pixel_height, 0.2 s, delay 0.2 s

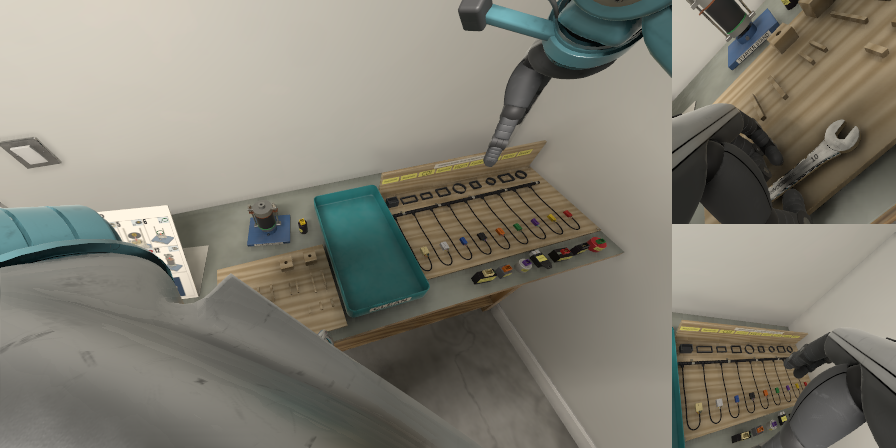R 225 204 310, 0 100 0, 55 0 84, 96, tips 15 -12 123, 21 106 124, 4 106 125. L -207 772 183, 2 100 -5, 27 -6 -96, 17, tips 17 -24 107, 17 -70 108, 7 -43 74. Base. Camera 781, 0 79 61, 100 0 0

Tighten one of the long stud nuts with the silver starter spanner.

L257334057500500500501t499501500i500500500m500500500
